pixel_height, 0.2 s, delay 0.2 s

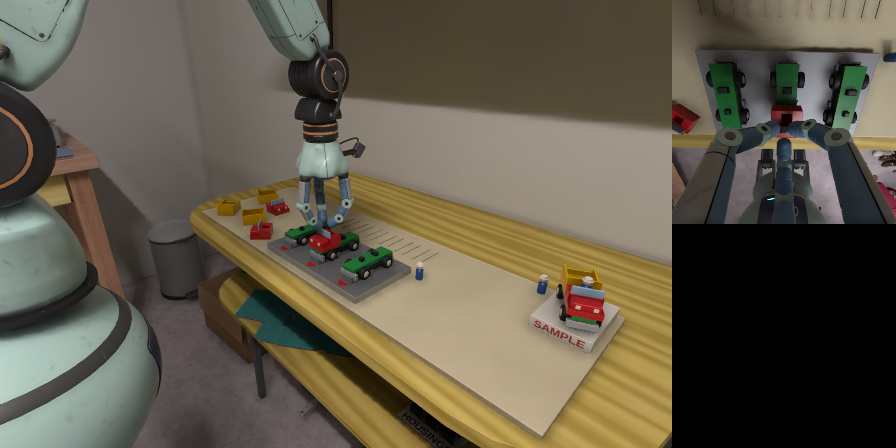R -27 284 653, 0 100 1, 21 1 -98, 13, tips 0 -14 146, 12 7 145, -12 7 146. Base. Camera 384, -1 41 91, 100 2 0

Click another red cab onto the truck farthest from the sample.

R301203118500452500502t500498501i501500501m499500501 B500500500
